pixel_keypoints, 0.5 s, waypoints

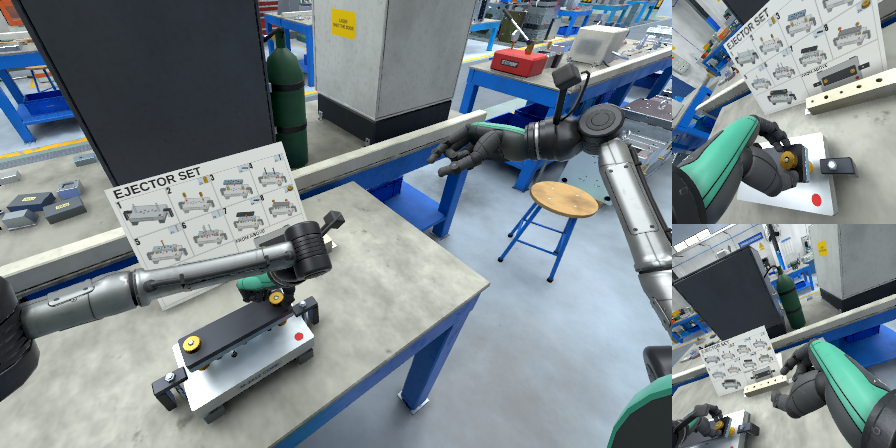R 185 -107 550, -83 51 23, -18 -64 75, 16, tips 15 25 124, 15 68 125, 6 44 74, -10 40 66, -22 39 60. L -118 140 593, 1 76 65, 86 33 -39, 37, tips 15 -20 125, 23 -72 125, 6 -72 125, -10 -40 65, -21 -39 59. Base. Head -15 39. Camera 638, 1 -76 -65

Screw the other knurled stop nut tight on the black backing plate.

R665350499606415503599403496t500500500i499500500m500500500r500500500l500500500 L429543500449616502427601494t500495500i500502500m500501500r500500501l500500500 B500500500 E500499
